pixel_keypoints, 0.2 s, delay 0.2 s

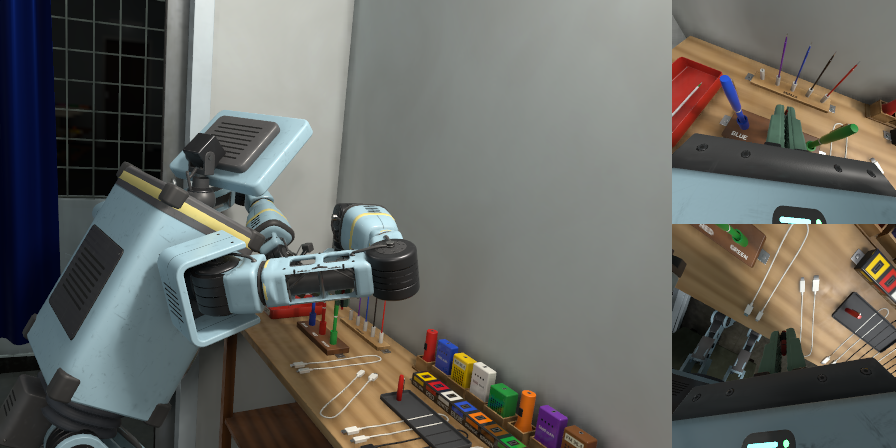R 16 187 1435, -9 97 21, 96 14 -26, 9. L -30 203 1665, 59 50 63, 61 23 -76, 3. Base. Camera 678, 9 -97 -21

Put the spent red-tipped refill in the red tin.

R510542500502611499509614501 L463566497491595499488593495 B500500500
